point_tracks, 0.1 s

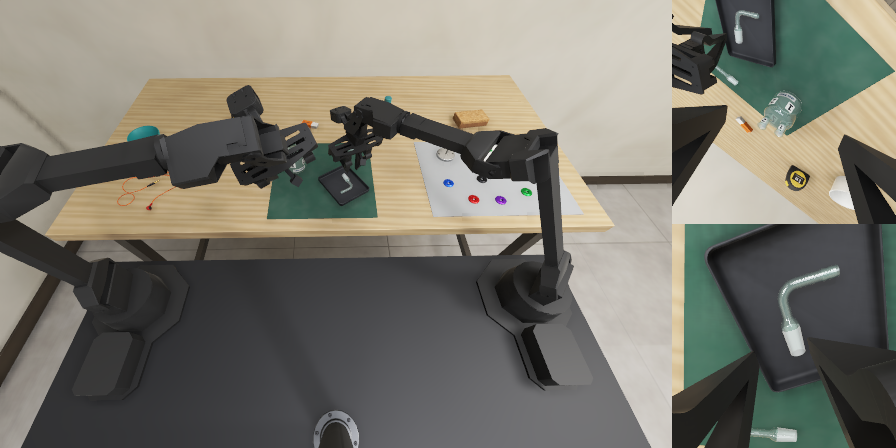R 45 -166 779, -10 45 89, -86 41 -30, 30. L -97 -120 549, 9 -4 100, -89 45 10, 66. Camera 1493, 0 -54 -84
0: (357.3, 136.2, 0.673)
1: (357.4, 163.5, 0.787)
2: (343.0, 169.3, 0.772)
10: (268.6, 152.4, 0.430)
11: (270.2, 174.9, 0.554)
12: (306.3, 155.3, 0.545)

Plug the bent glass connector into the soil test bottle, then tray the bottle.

0: (356.8, 137.7, 0.679)
1: (357.0, 164.5, 0.793)
2: (342.8, 170.5, 0.778)
10: (269.8, 153.4, 0.431)
11: (271.1, 174.7, 0.555)
12: (307.1, 155.1, 0.546)
